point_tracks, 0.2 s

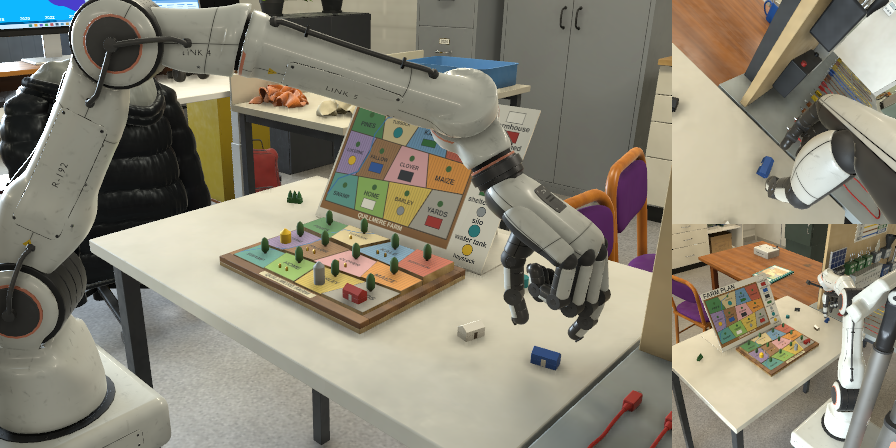R 275 122 842, -2 94 34, 83 20 -52, 30, tips 21 30 177, 22 102 178, 9 62 105, -14 57 94, -30 55 84. Base. Camera 1284, -1 -93 -35
0: (560.5, 230.8, 0.801)
1: (528.8, 312.2, 0.855)
2: (567.7, 323.0, 0.829)
3: (0.021, 0.030, 0.177)
4: (0.022, 0.102, 0.178)
5: (0.009, 0.062, 0.105)
6: (-0.014, 0.057, 0.094)
7: (-0.030, 0.055, 0.084)
base: (0.000, 0.000, 0.000)

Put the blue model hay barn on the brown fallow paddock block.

0: (560.5, 241.8, 0.804)
1: (530.1, 322.0, 0.860)
2: (569.2, 332.9, 0.833)
4: (0.022, 0.101, 0.178)
5: (0.009, 0.062, 0.106)
